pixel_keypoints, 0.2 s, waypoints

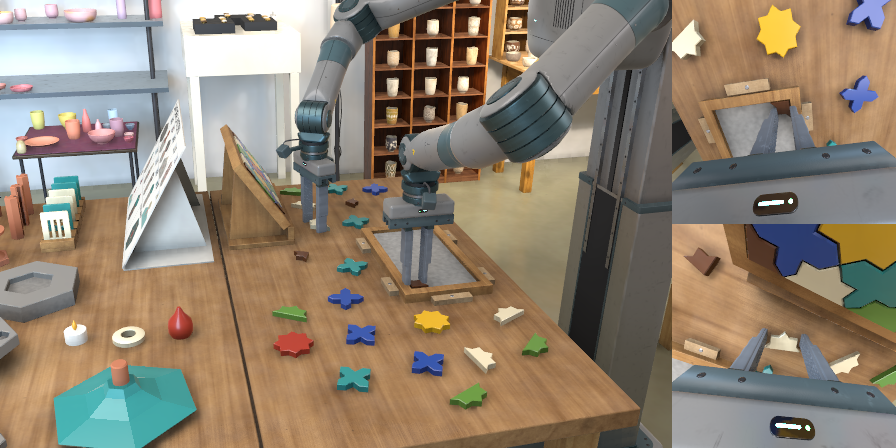R -52 -5 1695, 0 92 40, -49 -35 80, 61. L 157 105 1401, -1 92 39, -97 8 -22, 23. Base. Camera 683, 1 -92 -40

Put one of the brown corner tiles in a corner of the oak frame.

R477426500482501508473491492 L580495499566579499588575500 B500500500
